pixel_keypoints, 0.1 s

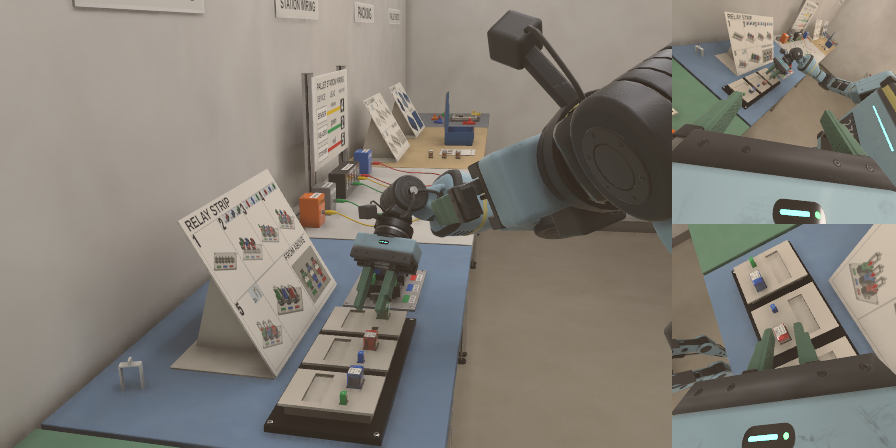R 58 136 1104, -31 87 -38, -88 -12 46, 28. L 140 -32 518, -10 7 99, 92 -37 12, 110. Base. Camera 542, -3 -96 -28

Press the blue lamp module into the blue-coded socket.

R543537471543637467514632462 L746399499 B500500500
